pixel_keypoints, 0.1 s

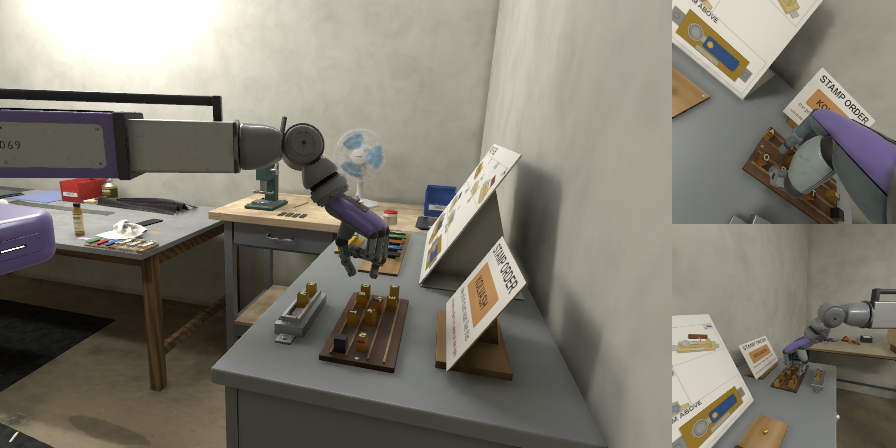R 47 79 712, -5 97 24, 97 10 -21, 8, tips 15 28 122, 15 65 123, 6 36 86, -9 31 78, -18 32 70. Base. Camera 1260, 4 -97 -24

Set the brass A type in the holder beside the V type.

R553466511539567512557570511t500500500i500502500m500501501r499500500l501501500 B500500500
